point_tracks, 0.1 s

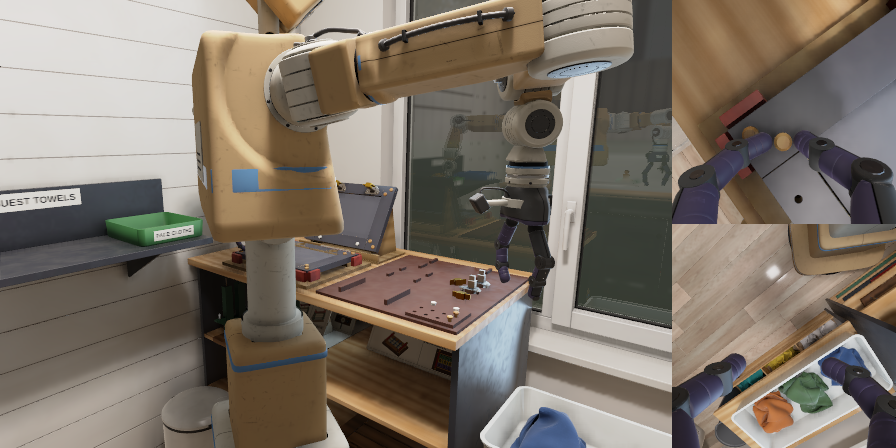R 282 88 682, 0 98 19, -17 -19 97, 61, tips 0 -39 146, 0 38 147. L -310 82 1586, -10 84 53, 96 -5 26, 18, tips 0 17 147, 0 -18 147. Base. Camera 1310, 0 -98 -19
0: (524.0, 202.9, 0.659)
1: (533.8, 288.8, 0.643)
2: (503.9, 272.4, 0.721)
3: (0.000, -0.039, 0.146)
4: (0.000, 0.038, 0.147)
10: (248.1, 217.3, 1.523)
11: (253.8, 245.4, 1.591)
12: (243.0, 246.1, 1.581)
13: (0.000, 0.017, 0.147)
14: (0.000, -0.018, 0.147)
base: (0.000, 0.000, 0.000)

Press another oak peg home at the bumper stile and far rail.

0: (524.1, 203.0, 0.659)
1: (533.8, 288.8, 0.643)
2: (504.0, 272.4, 0.721)
4: (0.000, 0.039, 0.147)
10: (248.1, 216.1, 1.522)
11: (253.8, 244.2, 1.591)
12: (242.8, 244.9, 1.580)
13: (0.000, 0.018, 0.146)
